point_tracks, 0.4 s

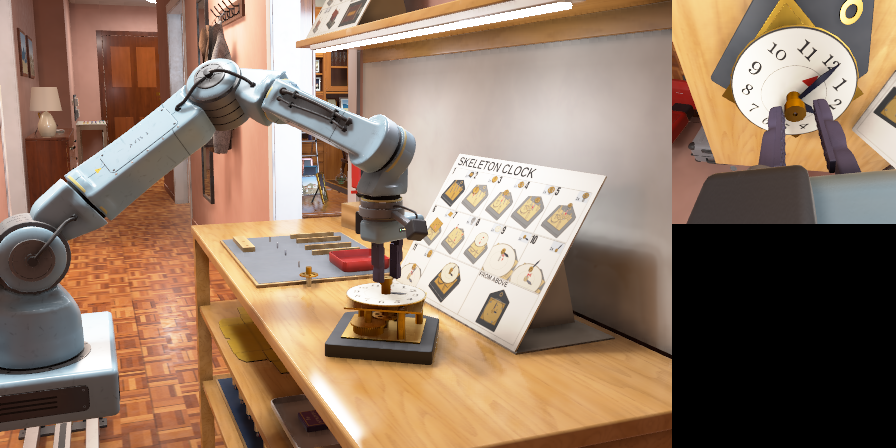R 70 77 1067, 0 98 18, 74 -13 66, 26. Base. Camera 387, 0 -98 -19
0: (380.8, 195.9, 1.045)
1: (369.6, 275.3, 1.052)
2: (390.5, 270.1, 1.082)
base: (0.000, 0.000, 0.000)

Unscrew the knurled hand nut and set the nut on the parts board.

0: (381.1, 197.0, 1.045)
1: (376.0, 274.8, 1.061)
2: (385.1, 272.6, 1.074)
